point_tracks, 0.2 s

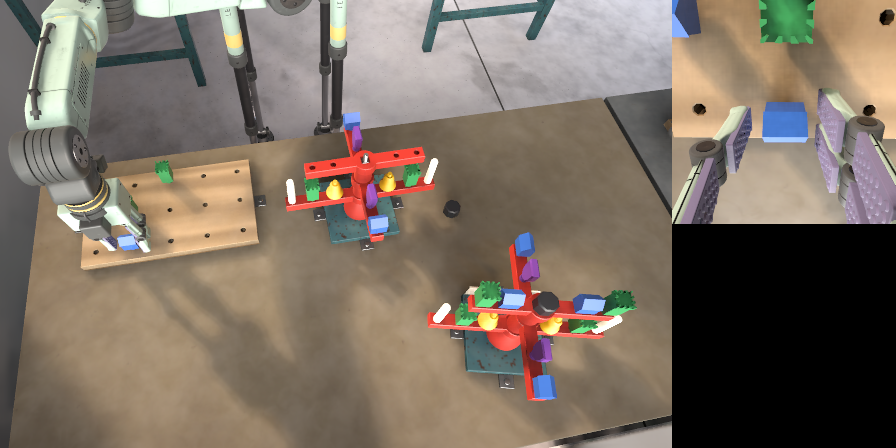R -361 26 795, -2 46 89, 98 -16 10, 45. Camera 776, 2 -46 -89
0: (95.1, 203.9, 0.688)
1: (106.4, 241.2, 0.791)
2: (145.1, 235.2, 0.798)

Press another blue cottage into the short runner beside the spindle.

0: (95.1, 203.9, 0.688)
1: (118.3, 239.3, 0.793)
2: (133.2, 237.0, 0.796)
